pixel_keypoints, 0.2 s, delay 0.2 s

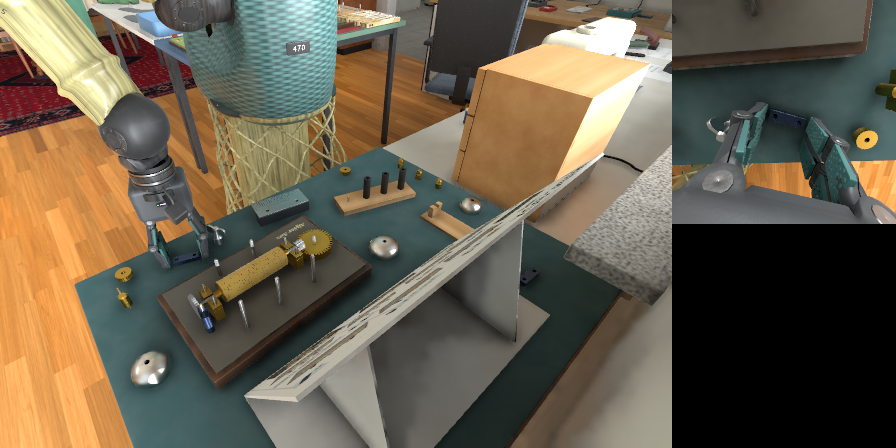R -273 41 642, 0 75 66, -93 24 -28, 53. Base. Camera 470, -1 -76 -65

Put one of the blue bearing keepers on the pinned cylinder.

R326452502363527497332539506 B500500500
